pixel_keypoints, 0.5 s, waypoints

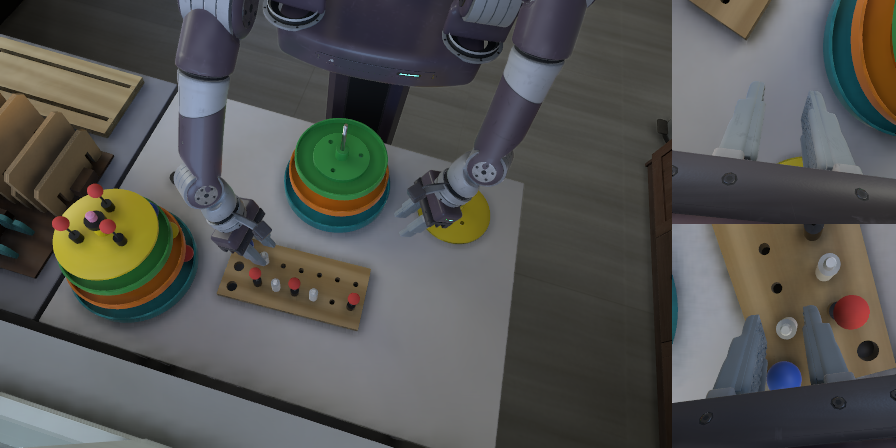R -148 55 865, 33 53 78, -37 83 -41, 32. L 141 -3 862, -49 44 75, -18 -90 41, 32. Base. Camera 887, 8 -43 -90

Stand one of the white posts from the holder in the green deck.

R398501534 L608452500565479500571514500 B501499500
